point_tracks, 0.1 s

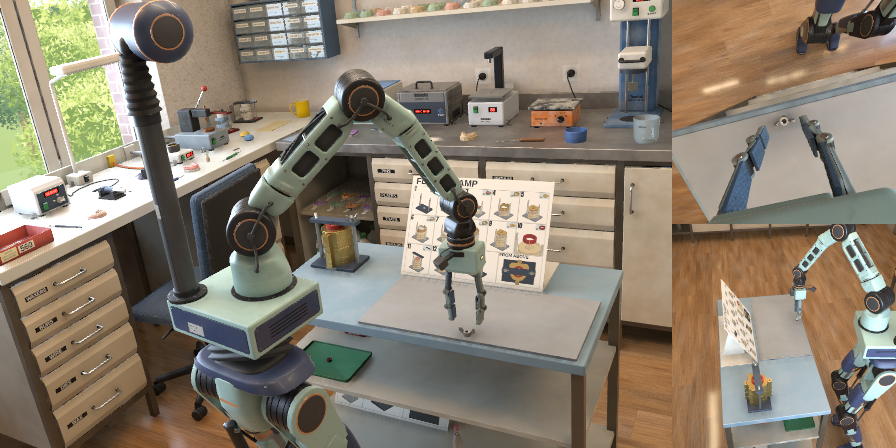R 313 214 1627, 13 93 35, -86 -8 50, 56. Base. Camera 893, -13 -92 -36
0: (461.7, 266.9, 1.585)
1: (480.0, 314.0, 1.608)
2: (449.8, 309.5, 1.647)
base: (0.000, 0.000, 0.000)

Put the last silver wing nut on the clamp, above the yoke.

0: (462.4, 273.3, 1.592)
1: (480.5, 320.4, 1.615)
2: (450.6, 315.4, 1.655)
